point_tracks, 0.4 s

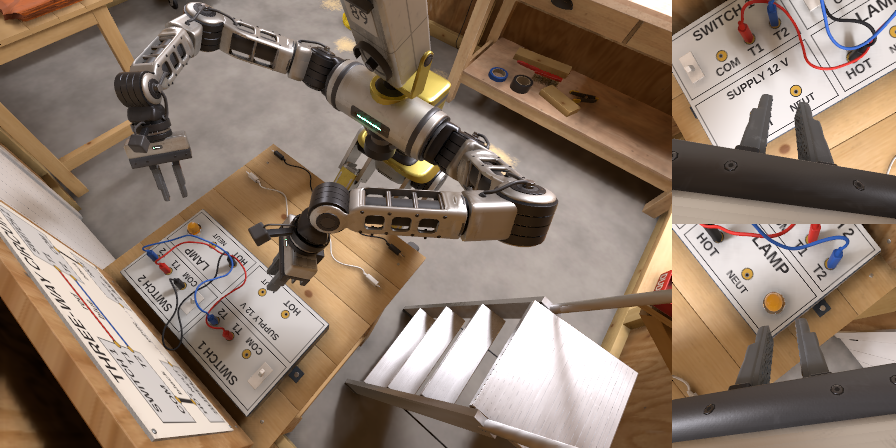R -345 -67 728, 7 86 51, -92 25 -29, 24. L -116 101 640, -52 60 61, -12 -76 64, 24. Base. Camera 737, 4 -50 -86
0: (154.6, 136.4, 0.667)
1: (184.7, 189.5, 0.734)
2: (162.8, 194.2, 0.721)
10: (302.2, 240.2, 0.567)
11: (273.1, 266.7, 0.654)
12: (273.2, 286.8, 0.626)
base: (0.000, 0.000, 0.000)

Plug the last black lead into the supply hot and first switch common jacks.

0: (182.4, 121.5, 0.662)
1: (208.5, 169.2, 0.754)
2: (188.0, 174.6, 0.738)
10: (321.3, 219.1, 0.565)
11: (305.8, 251.2, 0.664)
12: (302.6, 269.6, 0.634)
